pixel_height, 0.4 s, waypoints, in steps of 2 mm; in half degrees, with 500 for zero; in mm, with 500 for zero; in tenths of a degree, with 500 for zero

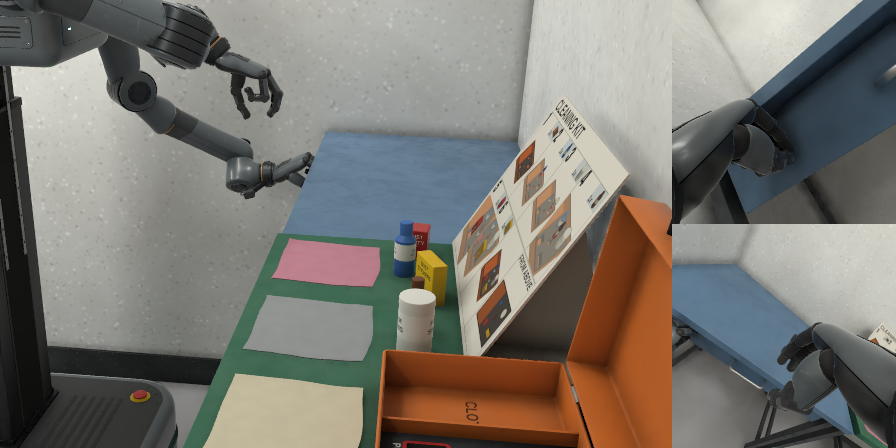R -151 396 1687, 17 98 -1, 98 -17 -7, 36, tips 17 20 123, 26 73 124, 6 73 124, -13 40 67. L -2 625 1894, 87 49 -8, -49 87 4, 0, tips 16 -40 123, 24 -51 123, 6 -49 123, -13 -41 61. Base. Camera 1336, 1 36 93, 100 -3 0

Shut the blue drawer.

R258110469501500501524t500488500i501512500m500512500r500500500 L312182357500500500556t500534500i503468502m500465501r500501506 B500500499
